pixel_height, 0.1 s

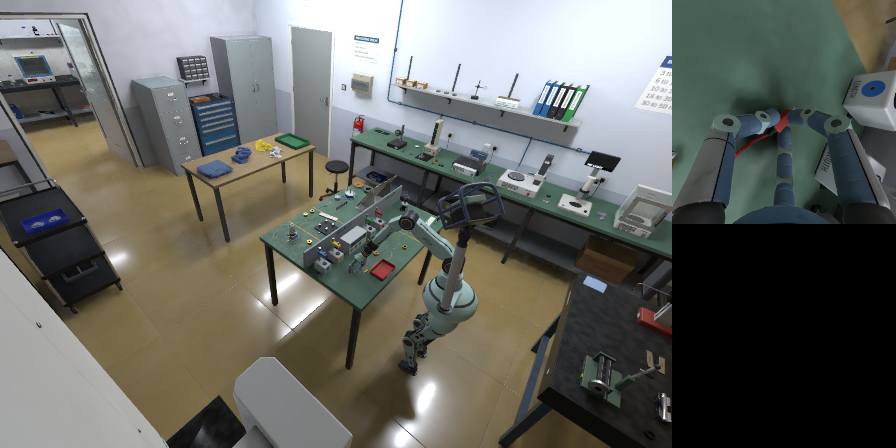R 183 1534 1472, -57 77 -29, -74 -32 59, 12, tips 0 -14 144, 11 7 144, -13 8 145. Base. Camera 1551, 3 61 79, 100 -5 0

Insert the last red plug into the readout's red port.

R350270016492500515497t500500500i499499500m502497499 B500500500
